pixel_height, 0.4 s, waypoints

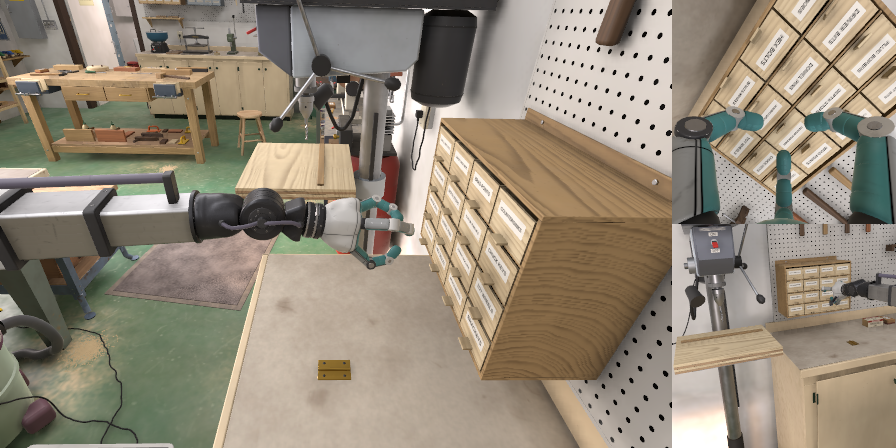R 129 336 523, 97 21 11, 18 -97 18, 50, tips 0 -33 134, 28 17 134, -29 16 133. Camera 606, 1 52 85, 100 -3 0

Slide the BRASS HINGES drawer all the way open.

R437236287519514493499t500501500i501500500m500500500
